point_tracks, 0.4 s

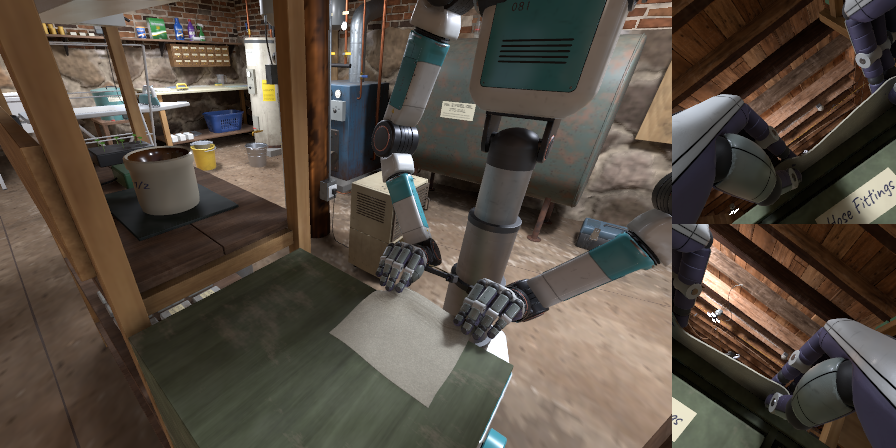R 115 121 589, -54 60 -58, -10 -74 -67, 0, tips 15 39 124, 22 53 121, 3 51 125, -12 50 120, -27 54 107. L 210 167 516, -75 50 -42, 22 80 56, 0, tips 15 -40 123, 21 -55 121, 4 -52 124, -12 -48 120, -28 -52 107. Camera 396, 1 -88 -47
0: (420.0, 245.8, 0.659)
1: (395.7, 290.0, 0.595)
2: (395.9, 283.7, 0.582)
3: (0.015, 0.039, 0.124)
4: (0.022, 0.053, 0.121)
5: (0.003, 0.051, 0.125)
6: (-0.012, 0.050, 0.120)
7: (-0.027, 0.054, 0.107)
10: (499.8, 281.6, 0.567)
11: (461.5, 327.6, 0.522)
12: (461.6, 320.2, 0.510)
13: (0.015, -0.040, 0.123)
14: (0.021, -0.055, 0.121)
15: (0.004, -0.052, 0.124)
16: (-0.012, -0.048, 0.120)
17: (-0.028, -0.052, 0.107)

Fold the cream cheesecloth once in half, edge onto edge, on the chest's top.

0: (419.8, 245.7, 0.659)
1: (395.5, 290.8, 0.597)
2: (395.7, 284.6, 0.584)
3: (0.016, 0.052, 0.119)
4: (0.021, 0.049, 0.119)
5: (0.004, 0.045, 0.122)
6: (-0.012, 0.048, 0.120)
7: (-0.027, 0.051, 0.106)
10: (499.6, 281.9, 0.566)
11: (461.1, 328.7, 0.523)
12: (461.1, 321.6, 0.512)
13: (0.015, -0.044, 0.123)
14: (0.021, -0.051, 0.120)
15: (0.004, -0.048, 0.123)
17: (-0.028, -0.050, 0.107)
